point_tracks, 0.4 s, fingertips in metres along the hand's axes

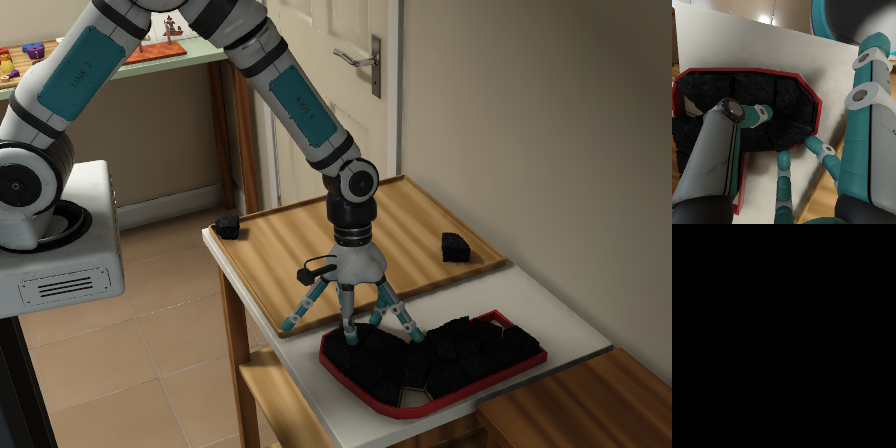R 35 166 1266, 5 94 33, 25 -33 91, 56, tips 0 -36 147, 108 -35 133, 21 29 147, -21 29 147, -105 -34 136. Base. Camera 849, -3 -85 -52
0: (353.2, 256.6, 1.226)
1: (351.0, 335.6, 1.231)
2: (361.4, 314.6, 1.300)
3 thumb: (0.000, -0.036, 0.147)
4 index: (0.108, -0.035, 0.133)
5 middle: (0.021, 0.029, 0.147)
6 ring: (-0.021, 0.029, 0.147)
7 little: (-0.105, -0.034, 0.136)
base: (0.000, 0.000, 0.000)

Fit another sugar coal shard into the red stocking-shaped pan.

0: (354.1, 251.0, 1.221)
1: (350.9, 332.8, 1.218)
2: (363.4, 307.3, 1.302)
3 thumb: (0.000, -0.045, 0.147)
4 index: (0.111, -0.036, 0.130)
5 middle: (0.026, 0.036, 0.147)
6 ring: (-0.027, 0.037, 0.147)
7 little: (-0.110, -0.036, 0.132)
